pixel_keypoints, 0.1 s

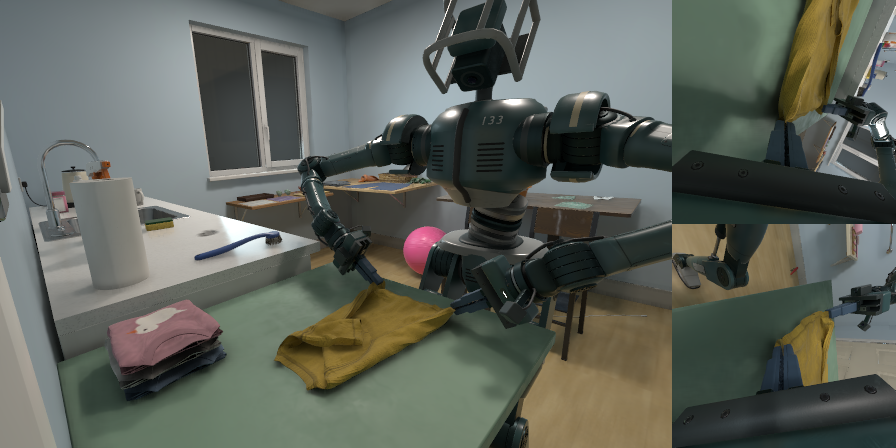R 97 137 782, 60 67 -44, 37 -72 -60, 2. L 240 160 632, -54 46 71, -44 -87 23, 2. Base. Camera 1182, -5 -97 -23

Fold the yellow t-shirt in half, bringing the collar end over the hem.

R507528502536583500538577505 L681589494619610496627630493 B500500500
